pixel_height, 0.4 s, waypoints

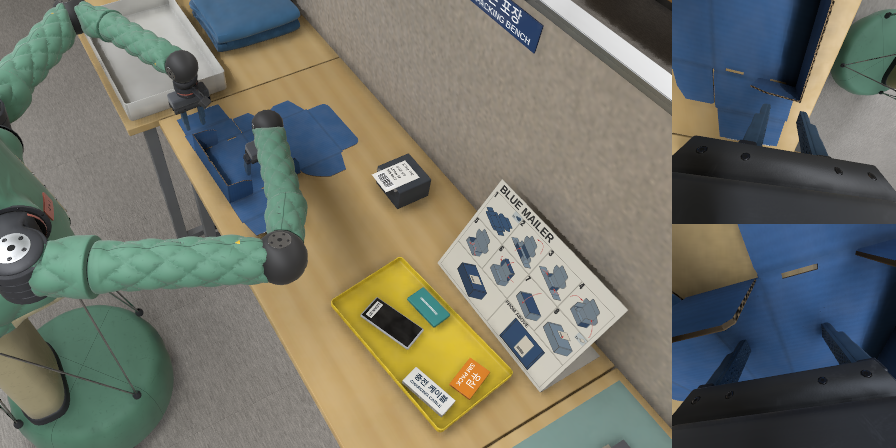R -201 1405 1304, -13 97 22, -85 0 -52, 100. L -409 1319 1389, 0 100 -1, -85 0 -53, 38. Base. Camera 1421, 1 79 61, 100 -1 0

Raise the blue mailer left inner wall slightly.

R264166005498500499501 L194114110501529499500 B500500500
